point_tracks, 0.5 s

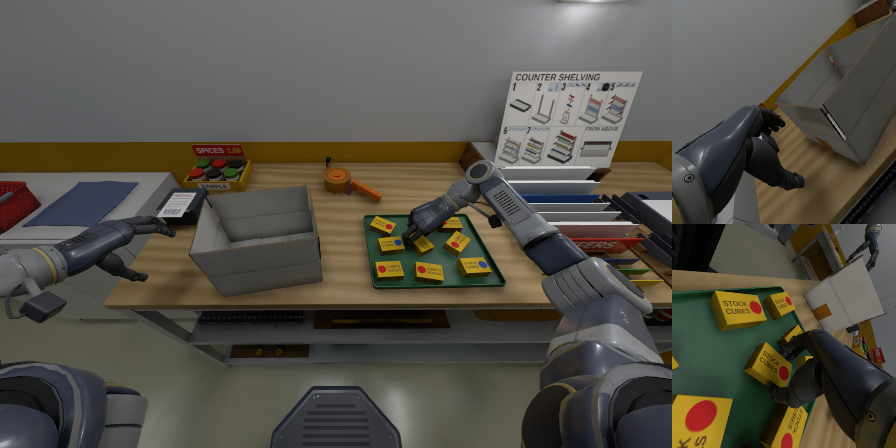R 250 41 689, -11 53 84, -90 30 -30, 43, tips 15 18 124, 24 76 125, 6 76 125, -10 41 62, -21 40 55. L -380 62 470, 13 36 92, -32 90 -31, 84, tips 15 3 125, 21 -96 125, 4 -96 126, -13 -97 122, -28 -97 106. Base. Head 0 47. Camera 566, 0 -67 -74
0: (435.1, 214.4, 0.588)
1: (424.3, 233.0, 0.699)
2: (408.0, 239.5, 0.680)
3: (0.015, 0.018, 0.124)
4: (0.024, 0.076, 0.125)
5: (0.006, 0.076, 0.125)
6: (-0.010, 0.041, 0.062)
7: (-0.021, 0.040, 0.055)
10: (87.9, 234.7, 0.359)
11: (139.0, 276.8, 0.454)
12: (167.2, 230.4, 0.486)
13: (0.015, 0.003, 0.125)
14: (0.021, -0.096, 0.125)
15: (0.004, -0.096, 0.126)
16: (-0.013, -0.097, 0.122)
17: (-0.028, -0.097, 0.106)
base: (0.000, 0.000, 0.000)
head: (0.001, 0.828)

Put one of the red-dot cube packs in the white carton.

0: (436.5, 203.2, 0.556)
1: (423.2, 225.2, 0.665)
2: (410.2, 230.3, 0.650)
3: (0.016, 0.029, 0.123)
4: (0.023, 0.070, 0.125)
5: (0.006, 0.071, 0.124)
6: (-0.010, 0.040, 0.058)
7: (-0.021, 0.041, 0.052)
10: (87.9, 234.8, 0.359)
11: (139.1, 276.7, 0.454)
12: (167.1, 230.5, 0.486)
13: (0.015, 0.002, 0.124)
14: (0.021, -0.095, 0.125)
15: (0.004, -0.096, 0.125)
16: (-0.012, -0.096, 0.122)
17: (-0.027, -0.097, 0.107)
